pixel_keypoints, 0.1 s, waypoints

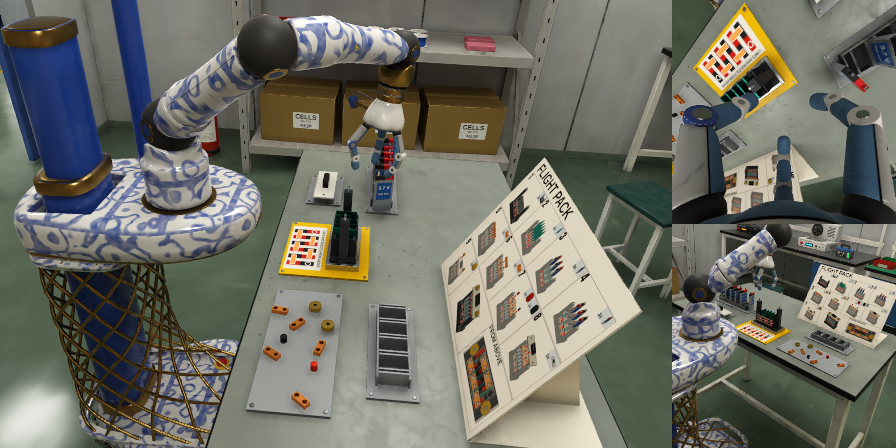R 83 -132 1141, -19 86 47, 93 0 37, 66, tips 0 -41 147, 35 21 146, -36 20 146. Base. Camera 658, 4 -85 -53

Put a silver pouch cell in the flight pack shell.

R553322547536405513551396552t500499500i501500500m500500500 B500500500
